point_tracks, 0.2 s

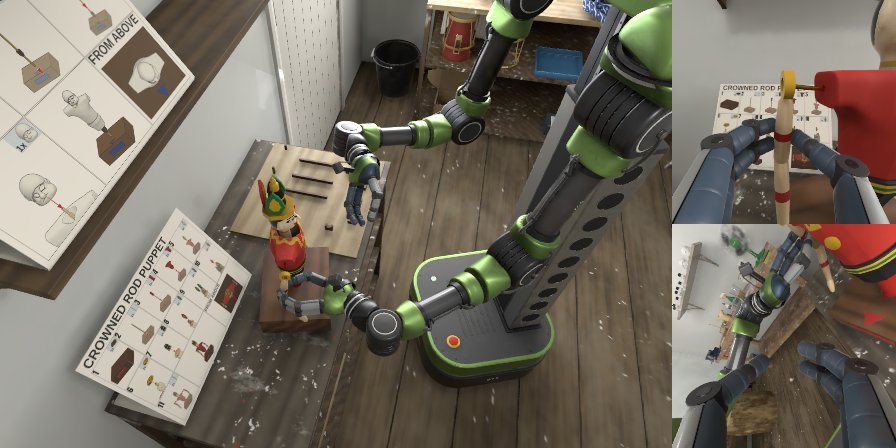R 67 -15 1094, 0 98 -21, -55 18 81, 31, tips 0 -25 145, 12 23 146, -12 24 147. L -110 145 1010, -98 -11 14, 18 -73 66, 12, tips 0 14 145, 12 -15 147, -12 -15 147. Base. Camera 1877, -4 -60 -80
0: (362.6, 168.9, 1.119)
1: (369.6, 214.6, 1.073)
2: (356.7, 218.6, 1.115)
3: (0.000, -0.025, 0.145)
4: (0.012, 0.023, 0.146)
5: (-0.012, 0.024, 0.147)
10: (338.5, 296.0, 0.994)
11: (286.7, 282.7, 1.021)
12: (283.1, 294.8, 1.000)
13: (0.000, 0.014, 0.145)
14: (0.012, -0.015, 0.147)
15: (-0.012, -0.015, 0.147)
base: (0.000, 0.000, 0.000)

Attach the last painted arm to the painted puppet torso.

0: (362.7, 168.8, 1.119)
1: (369.8, 214.5, 1.073)
2: (356.7, 218.6, 1.115)
3: (0.000, -0.024, 0.145)
10: (338.7, 293.7, 0.997)
11: (286.1, 283.8, 1.019)
12: (284.0, 291.5, 1.006)
13: (0.000, 0.000, 0.139)
14: (0.012, -0.003, 0.142)
15: (-0.012, -0.002, 0.141)
